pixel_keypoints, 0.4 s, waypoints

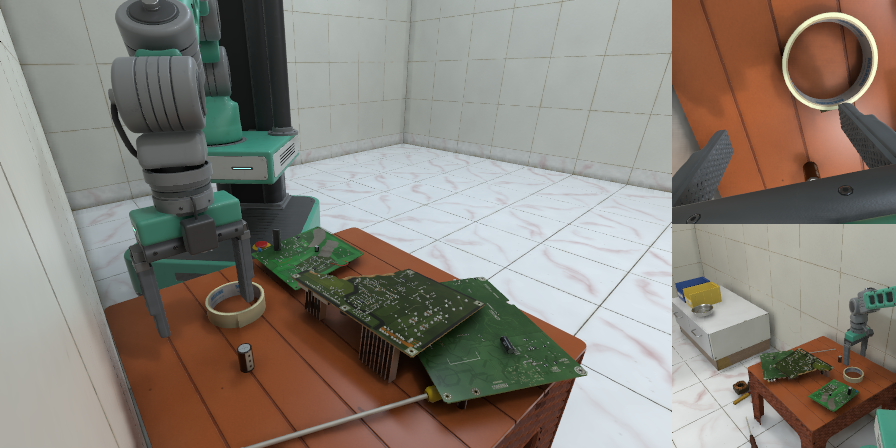R -169 109 458, 2 91 41, 79 -27 56, 99. Camera 686, -2 -91 -41

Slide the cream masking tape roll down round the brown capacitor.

R383479634355614629432570613
